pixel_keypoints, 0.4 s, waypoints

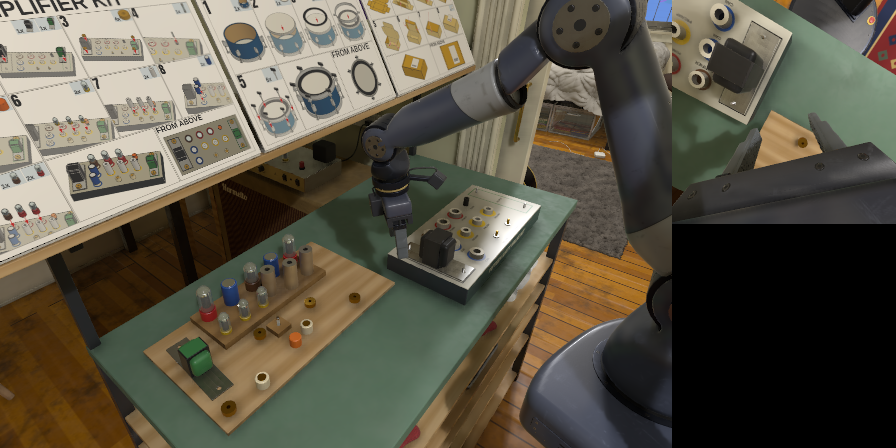R 126 34 870, 17 82 54, 9 53 -84, 68. Base. Camera 647, -2 -84 -54

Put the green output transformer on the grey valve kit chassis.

R494495433491546448524575469 B500500500
